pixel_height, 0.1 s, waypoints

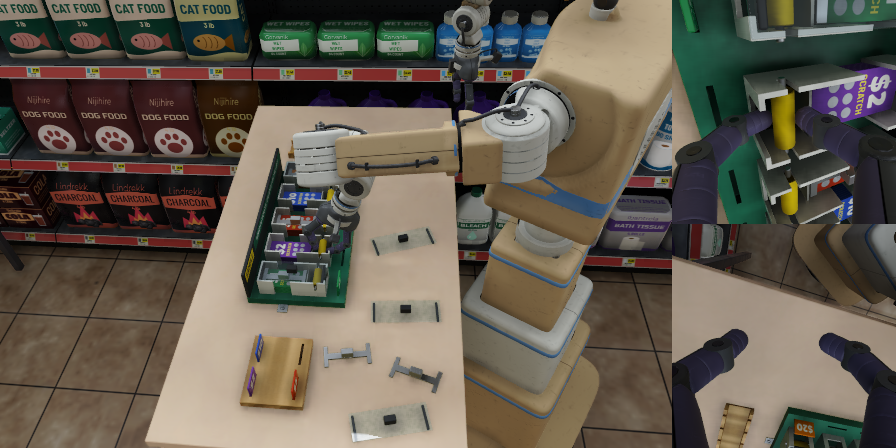R 265 874 1228, 0 100 0, 15 -1 -99, 54, tips 0 -36 146, 0 35 146. L -90 1000 878, -37 93 4, -92 -37 11, 16, tips 0 17 145, 0 -16 146. Base. Camera 1051, -4 72 69, 100 6 0

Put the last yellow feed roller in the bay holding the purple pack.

R460104177500501500499t500500500i500501500 L321242066500500500511t500506502i500494502 B500500500
